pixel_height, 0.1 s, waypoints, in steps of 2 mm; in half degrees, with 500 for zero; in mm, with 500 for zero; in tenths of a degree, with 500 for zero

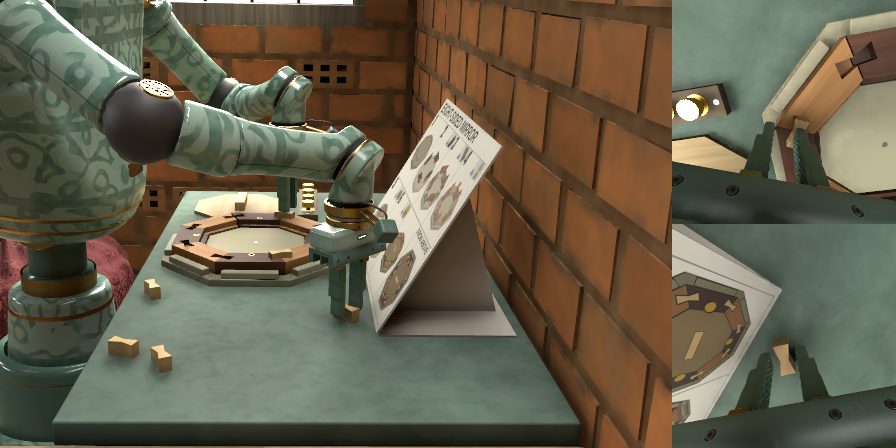R 25 441 1045, 0 100 0, -68 0 -73, 27. L -82 405 1441, 0 100 0, -35 0 -94, 22. Base. Camera 1284, 1 29 96, 100 -2 0

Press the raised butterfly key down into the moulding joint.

R346303422500500500500 L286209433499500500501 B500500499
